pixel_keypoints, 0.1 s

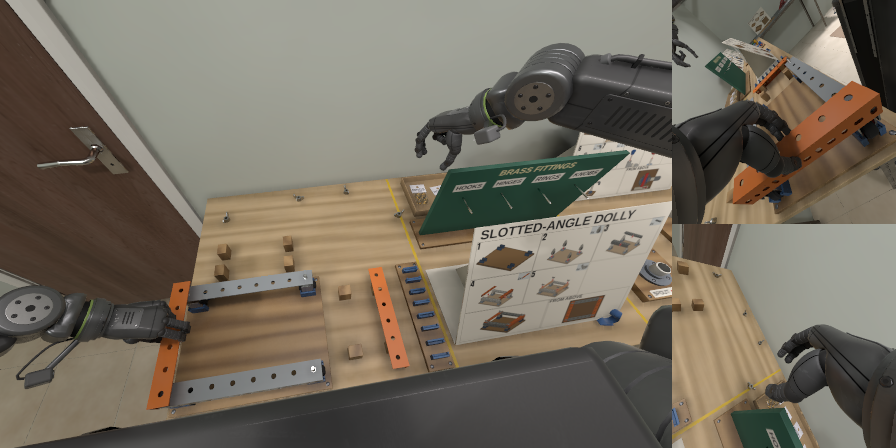R 193 -131 504, 0 58 82, -63 -63 45, 40, tips 12 13 104, 20 66 106, 5 66 105, -8 34 55, -18 32 50. L -323 221 496, 8 57 82, -98 18 -2, 30, tips 13 -17 105, 20 -60 105, 6 -60 105, -9 -36 47, -18 -35 43. Base. Head -9 54. Camera 644, 0 -58 -81

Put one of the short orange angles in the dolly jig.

R618312500608413497582388503t500500500i500500500r500500500l501500500 L294643511329669509347664508t502473492i498512497m499511496r500501500l500500500 B500500500
